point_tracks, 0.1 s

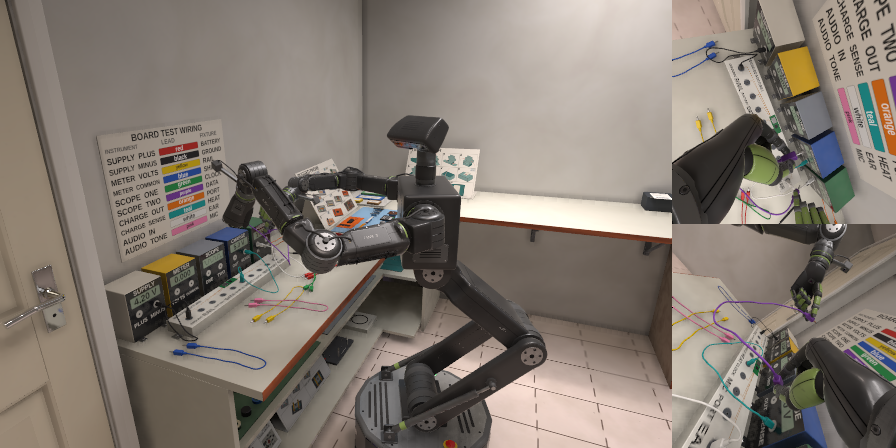R -244 21 1505, -42 91 0, -31 -14 -94, 1, tips 14 35 124, 16 57 126, 7 45 64, -10 43 57, -21 42 52. L -314 -23 1317, -16 14 98, 43 -88 19, 1, tips 16 -36 124, 16 -58 126, 7 -45 63, -10 -43 56, -21 -41 51. Base. Camera 665, -2 -95 -32
0: (280.6, 198.3, 1.504)
1: (267.8, 229.3, 1.515)
2: (265.0, 228.5, 1.495)
3: (0.014, 0.035, 0.124)
4: (0.016, 0.057, 0.126)
5: (0.007, 0.045, 0.064)
6: (-0.010, 0.043, 0.057)
7: (-0.021, 0.042, 0.052)
10: (230.9, 209.1, 1.199)
11: (235.8, 212.7, 1.319)
12: (232.6, 218.6, 1.315)
13: (0.016, -0.036, 0.124)
14: (0.016, -0.058, 0.126)
15: (0.007, -0.045, 0.063)
16: (-0.010, -0.043, 0.056)
17: (-0.021, -0.041, 0.051)
base: (0.000, 0.000, 0.000)

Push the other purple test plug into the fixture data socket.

0: (276.6, 200.9, 1.509)
1: (264.6, 232.2, 1.518)
2: (261.5, 231.3, 1.500)
3: (0.015, 0.042, 0.122)
4: (0.017, 0.049, 0.123)
5: (0.007, 0.045, 0.063)
7: (-0.022, 0.042, 0.051)
10: (227.4, 219.6, 1.229)
11: (231.9, 226.8, 1.346)
12: (229.0, 232.4, 1.340)
13: (0.016, -0.044, 0.122)
14: (0.017, -0.047, 0.122)
15: (0.007, -0.045, 0.064)
17: (-0.022, -0.041, 0.051)
